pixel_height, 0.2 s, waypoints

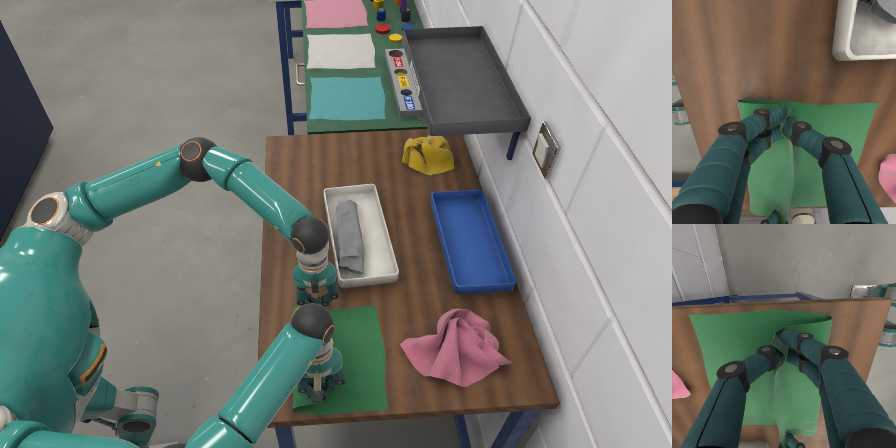R -38 998 473, 4 100 0, -100 4 -7, 0, tips 0 -6 146, 12 4 147, -12 6 148. L -49 999 674, 3 100 0, 100 -3 5, 0, tips 0 6 146, 12 -6 148, -12 -4 147. Base. Camera 1045, -1 74 68, 100 1 0

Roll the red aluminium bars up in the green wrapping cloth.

R323389039500500500500t500509496i500493496m500491496 L319305038500500500500t500490495i500509496m500507497 B500500500
